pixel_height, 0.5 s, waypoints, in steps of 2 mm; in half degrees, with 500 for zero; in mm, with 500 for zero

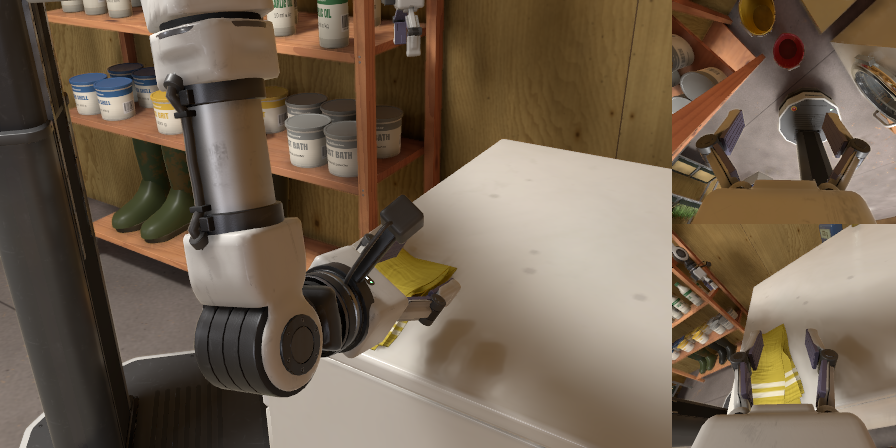R 61 336 575, 57 22 79, 67 43 -61, 55. L 126 332 1431, 0 100 0, 16 0 -99, 96. Camera 1252, -2 44 90, 100 4 0

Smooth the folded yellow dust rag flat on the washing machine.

R357272453486493460535 L406049460
